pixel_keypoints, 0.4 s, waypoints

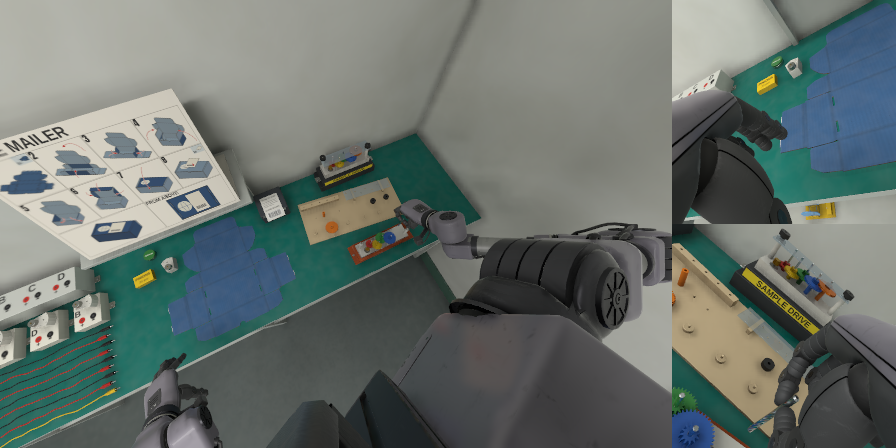R 245 -13 831, -4 31 95, -50 -83 25, 0, tips 15 37 108, 21 52 109, 5 45 63, -12 42 56, -28 39 51. L -397 417 614, 0 36 93, 74 62 -24, 96, tips 15 12 123, 26 -105 124, 5 -106 125, -16 -106 122, -40 -102 103. Base. Camera 1729, 0 -36 -93

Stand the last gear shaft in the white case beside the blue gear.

R572482539563502534560496534t501505498i500495497m500500500r500500501l500500500
